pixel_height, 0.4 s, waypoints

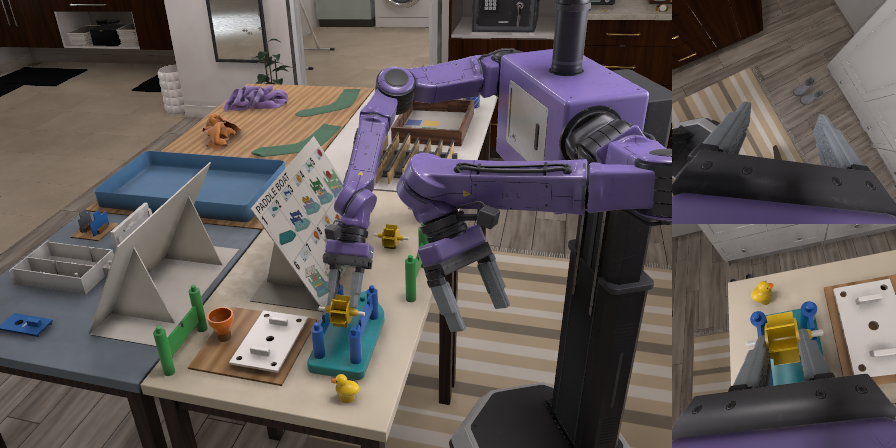R -45 832 1127, -19 77 -61, -96 0 29, 37. L 170 629 805, 31 82 -48, -83 -1 -55, 80. Base. Camera 963, -4 50 87, 100 7 0

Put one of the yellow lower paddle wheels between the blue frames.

R341304121500499500490 L477310334 B500500500
